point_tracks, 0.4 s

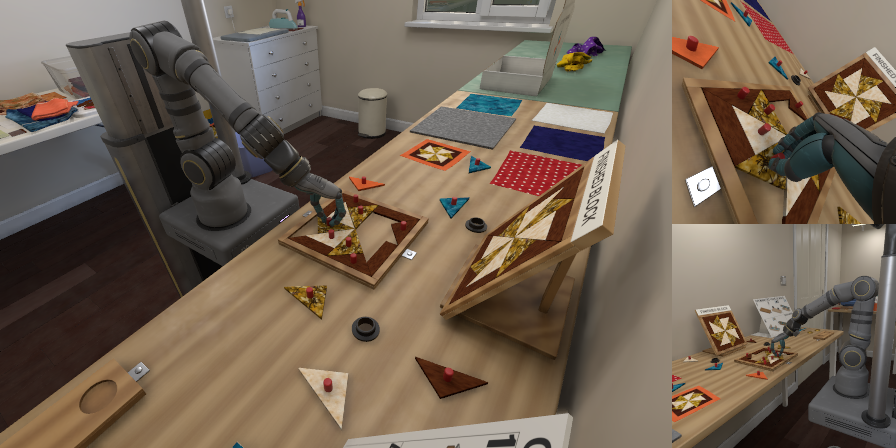R -15 -12 733, 8 79 61, 97 7 -21, 6, tips 13 30 104, 17 49 105, 3 48 105. Base. Camera 462, -5 -79 -60
0: (322.4, 167.6, 0.660)
1: (322.1, 217.2, 0.735)
2: (333.7, 218.0, 0.730)
3: (0.013, 0.030, 0.104)
4: (0.017, 0.049, 0.105)
5: (0.003, 0.048, 0.105)
base: (0.000, 0.000, 0.000)

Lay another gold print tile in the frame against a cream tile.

0: (322.5, 167.8, 0.659)
1: (322.8, 217.3, 0.735)
2: (333.0, 218.0, 0.730)
3: (0.013, 0.031, 0.104)
4: (0.017, 0.047, 0.105)
5: (0.003, 0.047, 0.104)
